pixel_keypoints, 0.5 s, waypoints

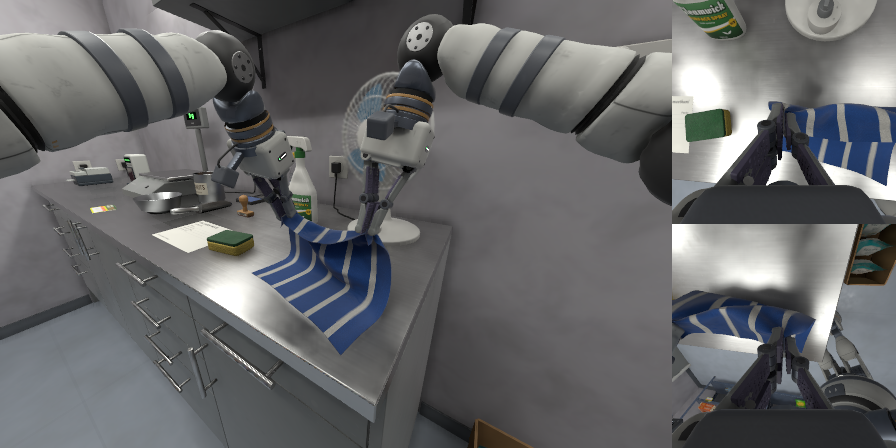R 54 -2 345, -25 93 28, 82 36 -45, 2. L -95 -30 433, 16 66 73, 85 28 -44, 2. Camera 1161, 0 -94 -34

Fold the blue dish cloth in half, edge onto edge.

R547411439523530462533538459 L431421558462497535457494533
